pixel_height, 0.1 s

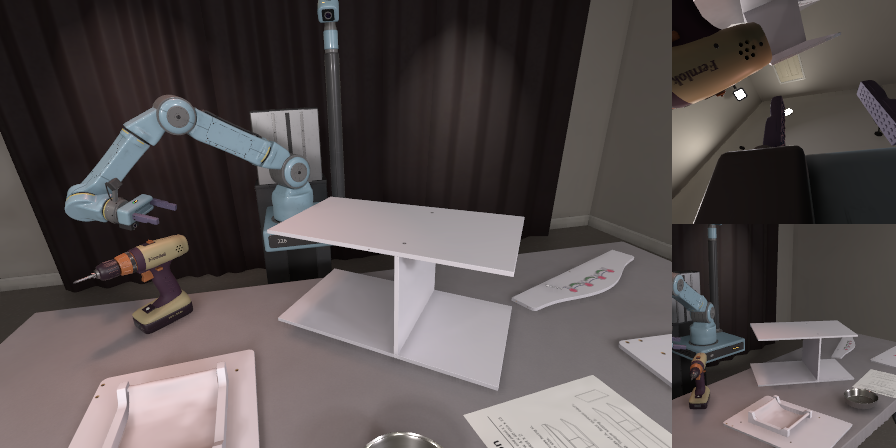R -485 282 870, 96 24 -14, 18 -14 97, 72. Base. Camera 519, -2 34 94, 100 5 0

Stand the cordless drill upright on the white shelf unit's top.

R145237193499522490500
